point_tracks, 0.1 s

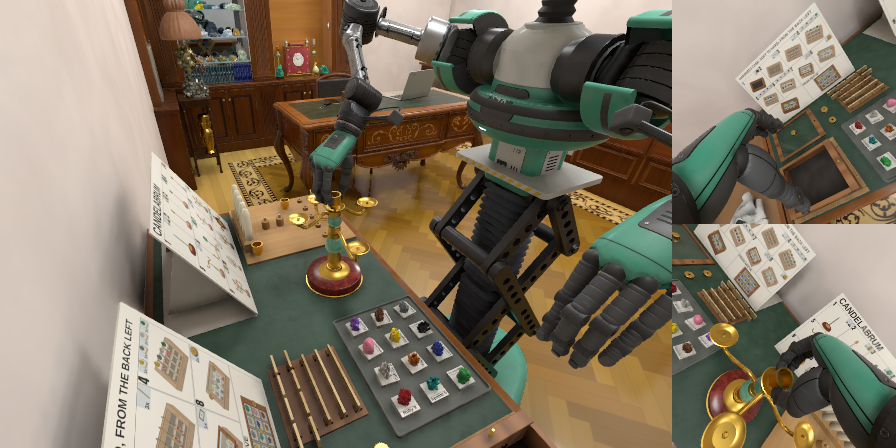R -2 -60 742, 1 84 54, -69 39 -60, 22, tips 15 30 124, 23 68 125, 6 67 125, -10 42 56, -22 42 51. L 262 95 346, 0 85 53, 91 -22 34, 96, tips 15 12 123, 21 -106 124, 4 -106 125, -13 -107 122, -28 -104 102. Base. Camera 579, 0 -85 -53
0: (333.1, 142.7, 0.678)
1: (340.5, 192.6, 0.755)
2: (327.1, 199.2, 0.730)
3: (0.015, 0.030, 0.124)
4: (0.023, 0.068, 0.125)
5: (0.006, 0.067, 0.125)
6: (-0.010, 0.042, 0.056)
7: (-0.022, 0.042, 0.051)
10: (648.5, 214.3, 0.283)
11: (626.5, 298.8, 0.366)
12: (552.0, 334.0, 0.326)
13: (0.015, 0.012, 0.123)
14: (0.021, -0.106, 0.124)
15: (0.004, -0.106, 0.125)
16: (-0.013, -0.107, 0.122)
17: (-0.028, -0.104, 0.102)
base: (0.000, 0.000, 0.000)

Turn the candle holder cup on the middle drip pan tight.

0: (333.3, 142.8, 0.676)
1: (339.7, 195.0, 0.744)
2: (327.7, 197.0, 0.737)
3: (0.016, 0.038, 0.122)
4: (0.023, 0.064, 0.124)
5: (0.006, 0.061, 0.124)
6: (-0.010, 0.044, 0.055)
7: (-0.022, 0.042, 0.050)
10: (648.8, 214.3, 0.283)
11: (626.6, 298.9, 0.366)
12: (552.2, 334.1, 0.326)
